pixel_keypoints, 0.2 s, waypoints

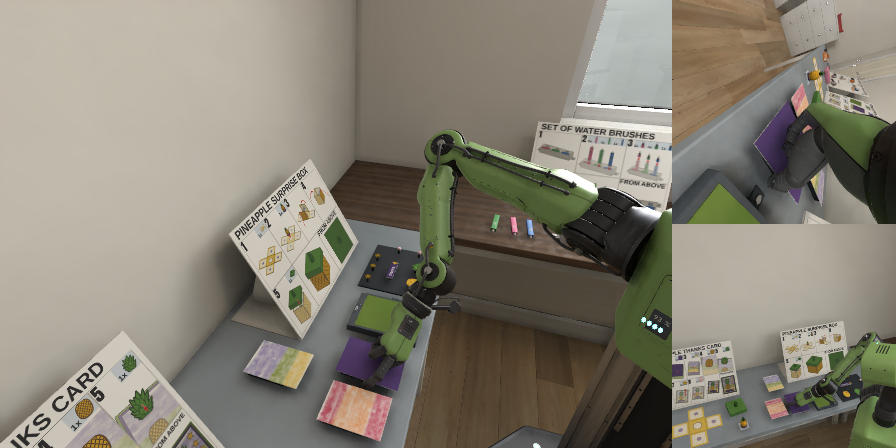R 88 292 870, -52 60 61, -27 56 -78, 48, tips 14 9 125, 20 32 83, 4 113 125, -9 30 78. Camera 728, -2 -85 -53

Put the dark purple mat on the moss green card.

R575662497542684491538714504t499509500i500500501m500492502r500500500
